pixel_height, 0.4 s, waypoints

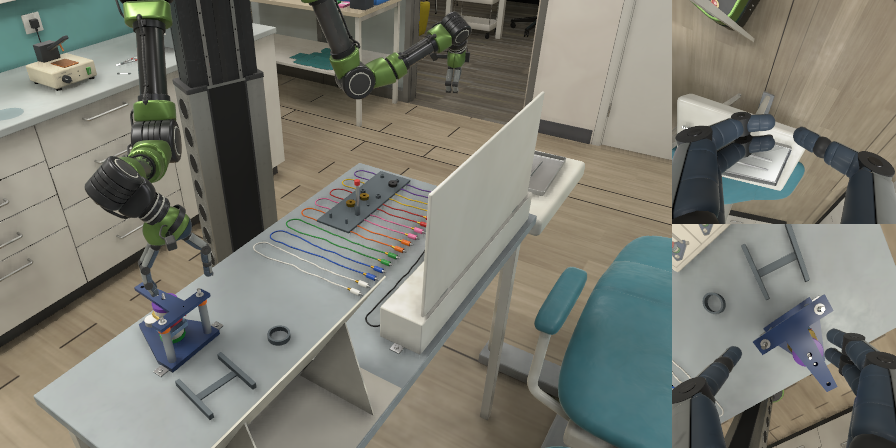R -335 728 917, 7 99 -13, -90 1 -44, 94, tips 0 -57 146, 12 54 147, -12 53 147. L 371 727 1882, 0 100 0, 34 0 94, 17, tips 0 18 130, 12 -17 131, -12 -16 130. Base. Camera 909, -2 55 83, 100 3 0

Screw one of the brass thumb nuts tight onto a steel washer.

R223248173501492499470t500516500i500483500m500482500 L453090181500500500499t500499500i500500500m500500500 B500500500
